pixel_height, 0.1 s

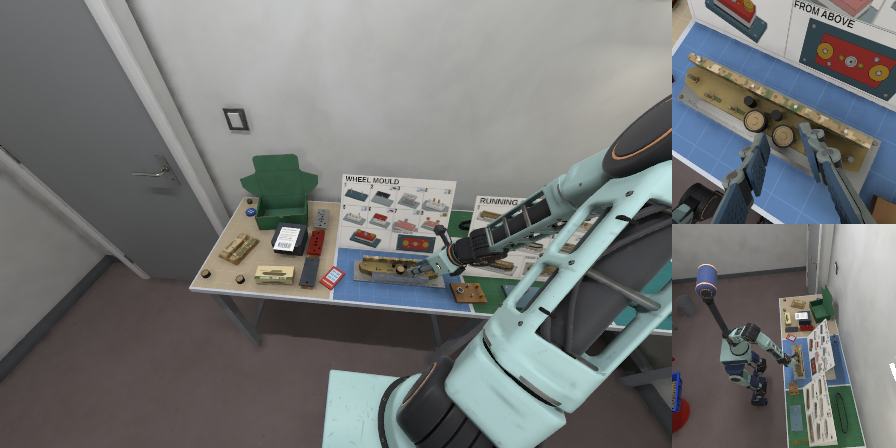R 281 662 430, -26 90 36, 81 0 59, 39. Base. Head 6 46. Camera 747, 0 72 70, 100 0 0

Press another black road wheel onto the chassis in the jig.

R414260119499501500505 B500500500
